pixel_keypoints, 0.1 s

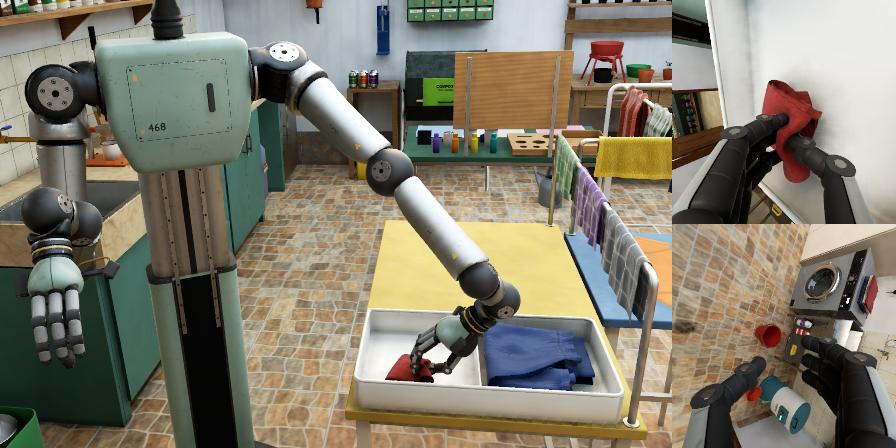R -405 194 965, 25 92 -30, 23 -36 -90, 40, tips 0 -30 145, 23 28 147, 0 28 147, -23 28 147. L 183 303 1386, -62 65 43, 75 66 8, 4, tips 0 11 145, 23 -4 146, 0 -11 149, -23 -2 147. Base. Camera 869, -4 -93 -37

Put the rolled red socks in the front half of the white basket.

R221579500233696498227687502t500500500i500500500m500500500r500500500 L625662502590716501584708502t500491496i500504499m500511496r500504498 B500500500
